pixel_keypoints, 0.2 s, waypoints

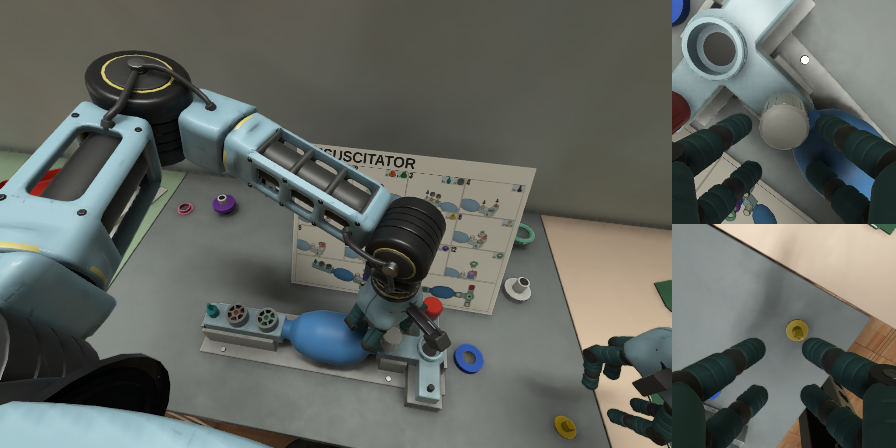R 355 213 410, 0 64 77, 32 73 -60, 23, tips 19 -20 131, 19 20 131, -19 20 131, -19 -20 131. L 73 157 503, 1 64 77, -82 44 -36, 41, tips 18 28 132, 19 -29 131, -19 -24 131, -19 24 131. Base. Camera 584, 0 -64 -77

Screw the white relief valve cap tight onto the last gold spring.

R855707499763721503794780496t500500500i500500500m500500500r500500500 L552603484536683475546633499t500499499i500502500m500496500r500503500 B500500500
